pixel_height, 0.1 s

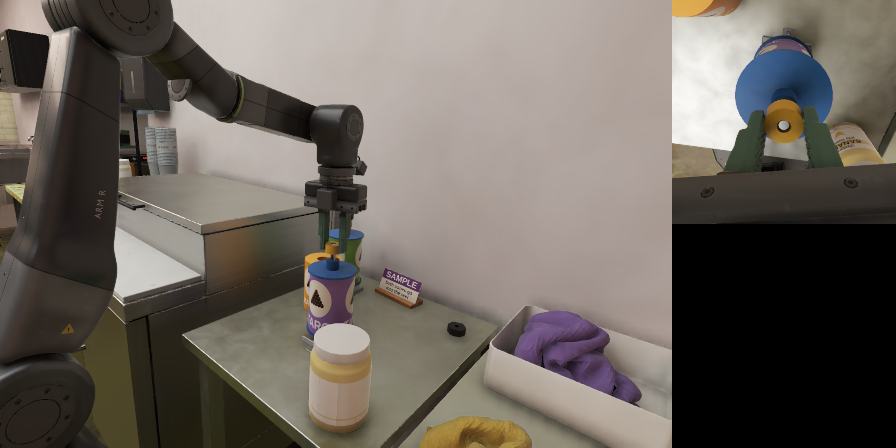R 5 226 691, 0 100 -1, 89 0 -46, 30. Base. Camera 438, 1 26 97, 100 -4 0

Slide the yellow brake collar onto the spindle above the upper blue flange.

R332249202500500500492 B500500500
